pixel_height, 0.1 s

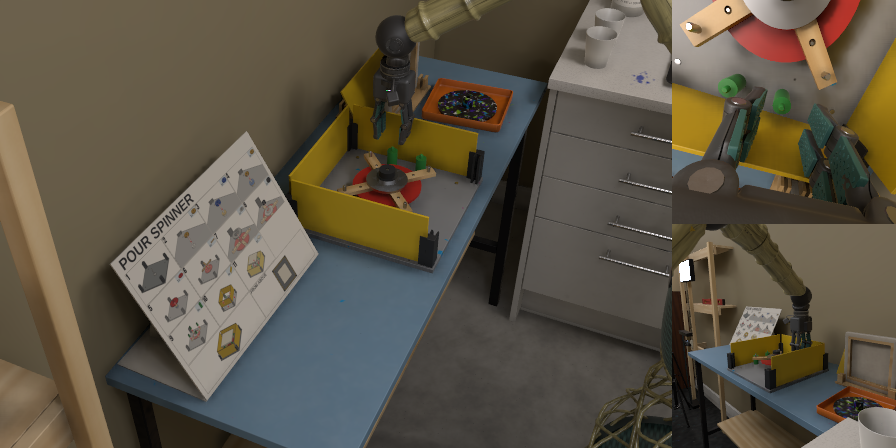R 119 1073 1606, 0 100 0, -92 0 39, 46. Base. Camera 1173, 0 64 77, 100 1 0

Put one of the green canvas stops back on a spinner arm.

R392133090501500500492 B500500500
